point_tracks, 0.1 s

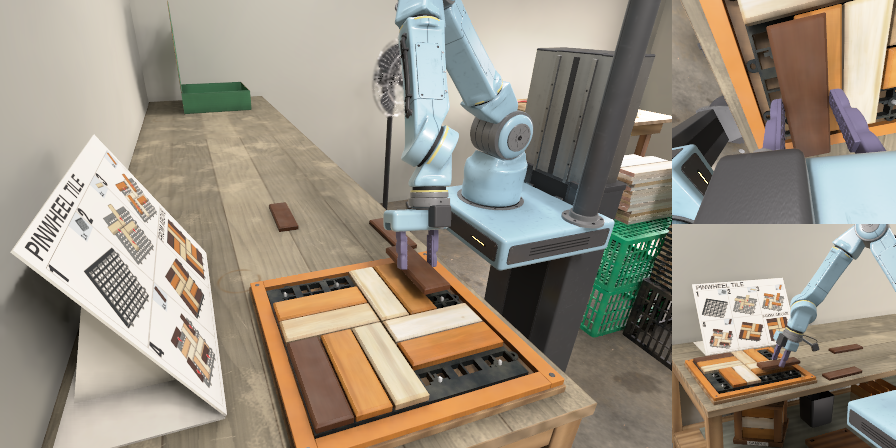R 160 61 725, 1 100 8, -94 4 -33, 45. Base. Camera 1304, 0 -90 -44
0: (428.1, 188.7, 0.716)
1: (444.0, 257.5, 0.736)
2: (411.1, 260.0, 0.715)
base: (0.000, 0.000, 0.000)

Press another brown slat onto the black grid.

0: (428.9, 188.7, 0.716)
1: (442.3, 257.7, 0.735)
2: (414.5, 259.8, 0.716)
